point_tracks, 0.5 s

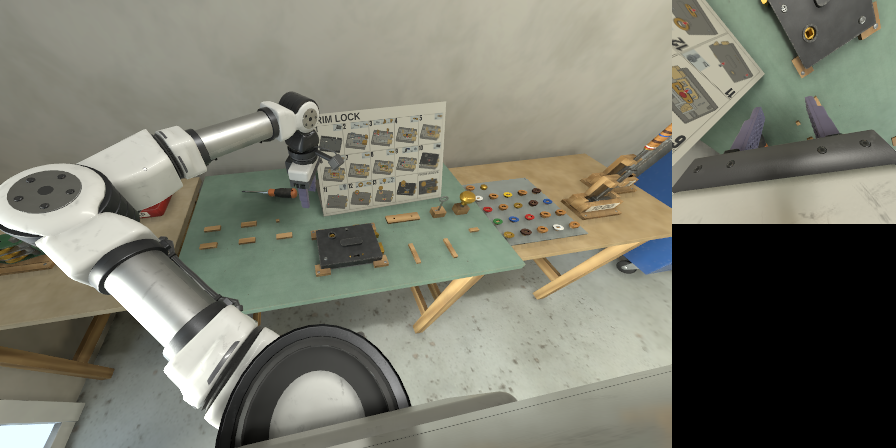R -75 -80 622, 0 64 77, -19 76 -63, 58. Base. Head -10 50. Camera 548, 0 -64 -76
0: (303.3, 156.7, 0.529)
1: (311.5, 185.0, 0.646)
2: (304.1, 203.9, 0.597)
base: (0.000, 0.000, 0.000)
head: (-0.173, 0.871)

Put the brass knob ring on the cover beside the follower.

0: (329.1, 175.3, 0.477)
1: (333.6, 202.9, 0.593)
2: (326.3, 224.9, 0.544)
head: (-0.174, 0.871)
